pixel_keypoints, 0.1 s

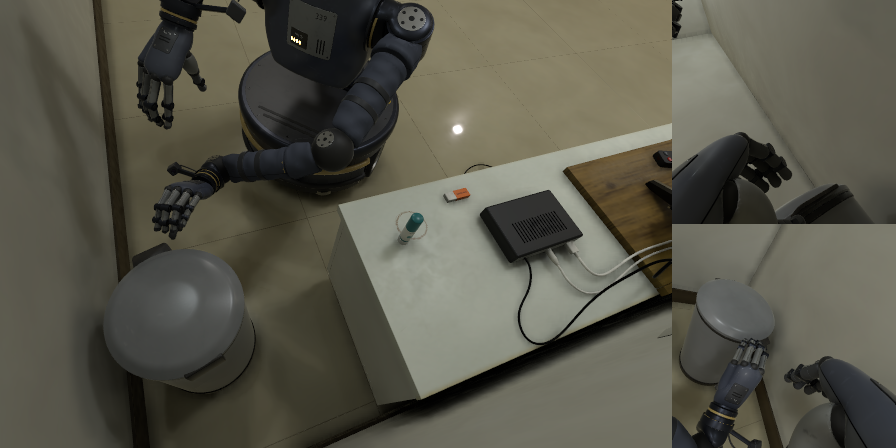R -297 -235 685, -13 49 86, -41 76 -49, 96, tips 15 -12 123, 21 106 124, 4 106 125, -13 107 122, -28 104 102. L -352 11 733, -20 93 -29, 1 30 95, 37, tips 15 -21 124, 21 -73 125, 4 -73 125, -12 -74 122, -28 -76 109. Camera 1050, 13 -49 -86

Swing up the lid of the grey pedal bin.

R331234500 L346443524329522508316504504t500500500i500500500m500500500r500500500l500500500
